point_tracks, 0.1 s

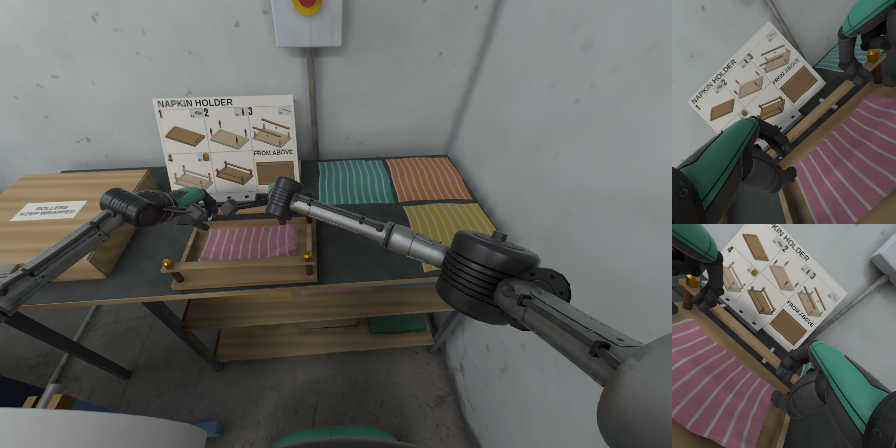R -140 -23 694, -5 54 84, -23 -82 52, 22, tips 15 28 124, 23 66 125, 6 65 126, -10 40 66, -21 39 59. L -326 -10 684, 2 54 84, -11 84 -53, 22, tips 15 -28 124, 24 -65 125, 6 -66 125, -10 -40 66, -22 -39 59. Base. Head -4 44. Camera 593, 0 -69 -73
0: (274.1, 183.0, 0.593)
1: (281.7, 220.7, 0.683)
2: (279.6, 207.4, 0.705)
3: (0.015, 0.028, 0.124)
4: (0.023, 0.066, 0.125)
5: (0.006, 0.065, 0.126)
6: (-0.010, 0.040, 0.066)
7: (-0.021, 0.039, 0.059)
10: (183.2, 188.6, 0.582)
11: (203.8, 226.0, 0.672)
12: (209.8, 212.2, 0.695)
13: (0.015, -0.028, 0.124)
14: (0.024, -0.065, 0.125)
15: (0.006, -0.066, 0.125)
16: (-0.010, -0.040, 0.066)
17: (-0.022, -0.039, 0.059)
base: (0.000, 0.000, 0.000)
head: (-0.070, 0.768)

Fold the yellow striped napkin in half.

0: (273.0, 176.5, 0.579)
1: (280.9, 216.1, 0.668)
2: (278.8, 202.8, 0.691)
4: (0.024, 0.066, 0.125)
7: (-0.022, 0.039, 0.059)
10: (179.8, 181.8, 0.568)
11: (201.2, 221.4, 0.657)
12: (207.6, 207.6, 0.680)
14: (0.024, -0.066, 0.125)
16: (-0.010, -0.040, 0.065)
17: (-0.022, -0.040, 0.059)
